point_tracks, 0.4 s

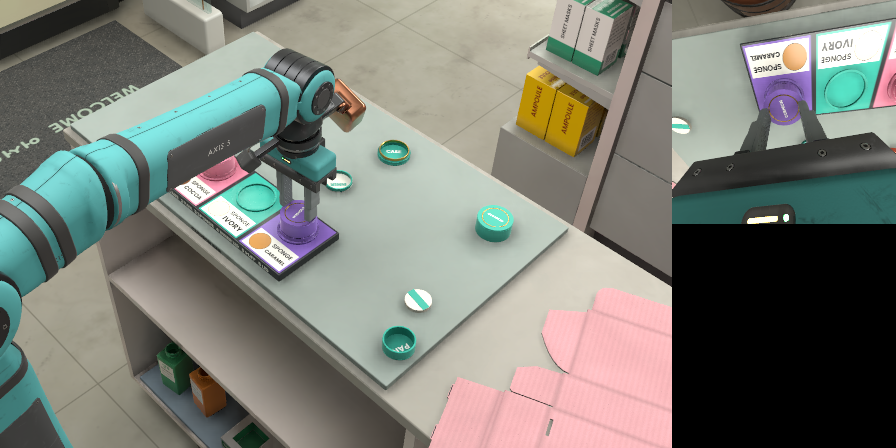R -58 -30 1326, -2 70 71, -77 -47 44, 40. Base. Camera 1014, 2 -70 -72
0: (296.6, 143.8, 1.240)
1: (312.0, 212.6, 1.313)
2: (282.8, 194.7, 1.339)
base: (0.000, 0.000, 0.000)

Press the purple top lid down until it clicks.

0: (296.7, 151.1, 1.250)
1: (312.0, 219.0, 1.322)
2: (283.0, 201.1, 1.348)
